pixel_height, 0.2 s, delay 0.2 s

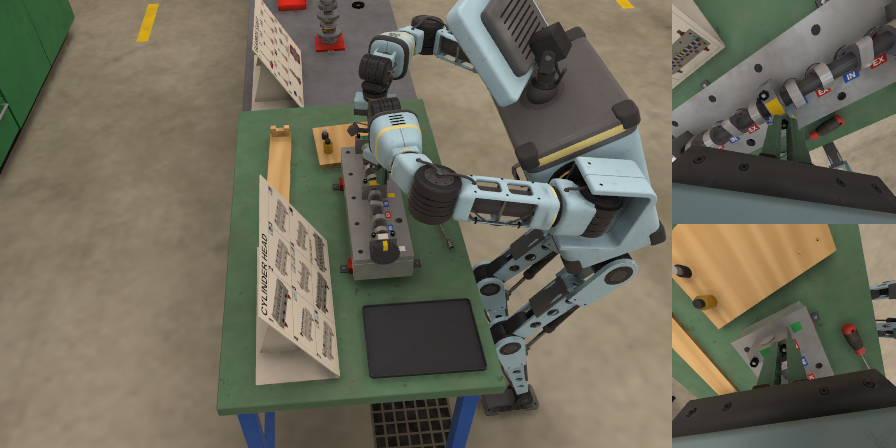R 71 1059 1369, 0 100 0, 99 0 -17, 9. L 84 1057 1175, 0 100 0, 64 0 77, 9. Base. Camera 1229, -3 72 69, 100 4 0

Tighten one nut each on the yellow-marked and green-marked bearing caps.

R374131172500500500515 L382177170500500500515 B500500500
